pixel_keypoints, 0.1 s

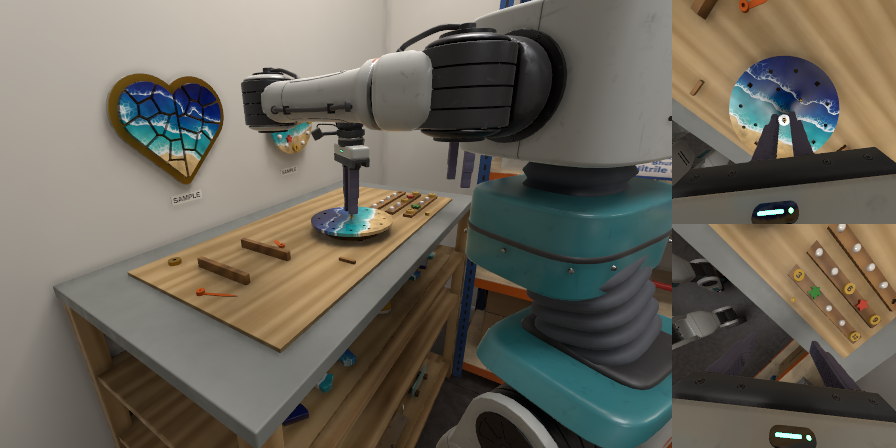R 355 -130 946, 2 94 34, -2 -34 94, 99. L 40 -43 868, 2 94 35, -32 -32 89, 20. Base. Camera 334, -2 -94 -35

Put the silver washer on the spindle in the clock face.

R625369500 L514412503512477493516480513 B500500500
